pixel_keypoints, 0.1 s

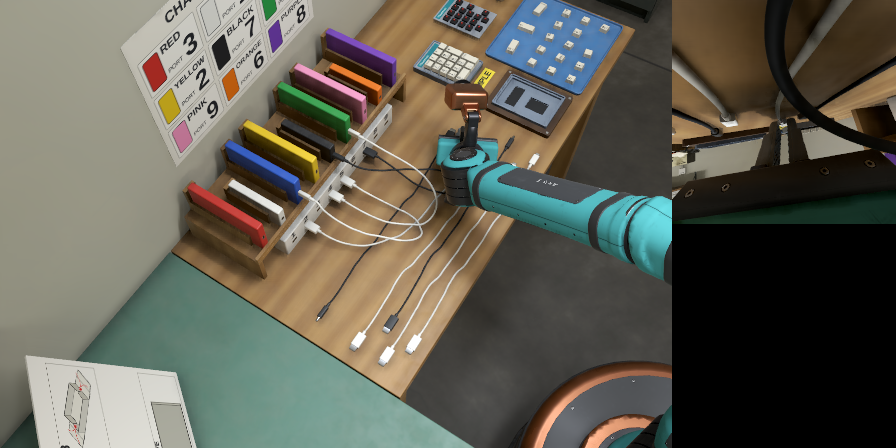R 262 -180 1433, 15 -45 88, -99 -9 12, 11. Camera 1199, -6 -48 -87

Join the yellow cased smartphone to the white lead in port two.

R636398467640362468629362468
